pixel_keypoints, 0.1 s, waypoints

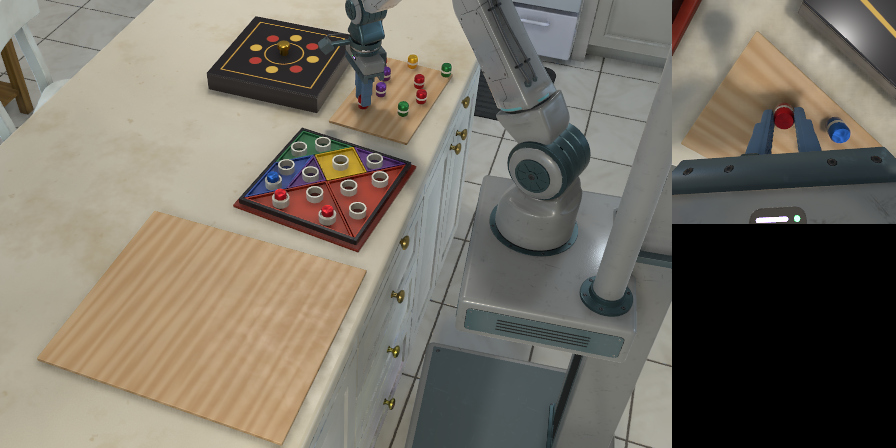R 61 -282 1820, -1 72 69, -35 -65 67, 23. Base. Camera 1096, 0 -72 -69

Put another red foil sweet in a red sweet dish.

R529230488530308489524295487 B500500500
